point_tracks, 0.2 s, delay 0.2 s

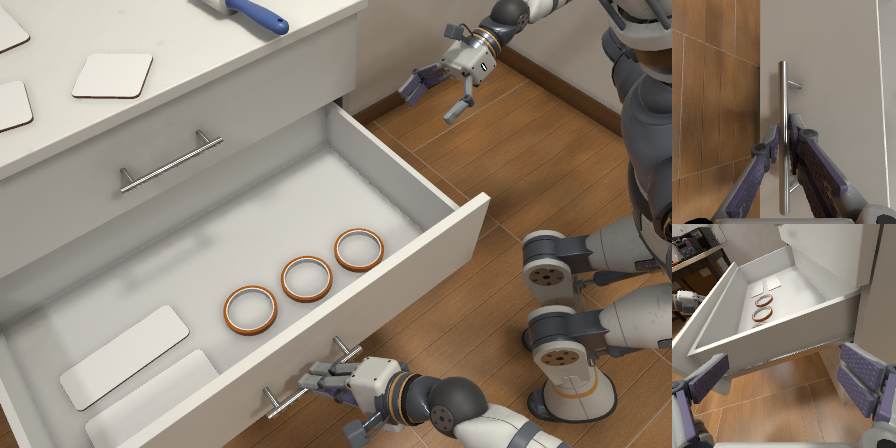R 164 -211 1044, -67 74 4, -46 -46 76, 120. L -25 228 812, -72 7 70, -39 -86 -32, 11. Camera 1355, -1 -60 -80
0: (467.6, 60.5, 1.039)
1: (446.6, 121.3, 0.991)
2: (402.5, 97.8, 1.097)
10: (382.3, 392.9, 0.729)
11: (313.6, 372.9, 0.807)
12: (322.3, 389.6, 0.817)

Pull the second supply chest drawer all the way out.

0: (467.7, 60.4, 1.039)
1: (446.7, 121.2, 0.991)
2: (402.6, 97.7, 1.097)
10: (383.3, 394.1, 0.728)
11: (315.9, 376.8, 0.808)
12: (321.5, 387.6, 0.815)
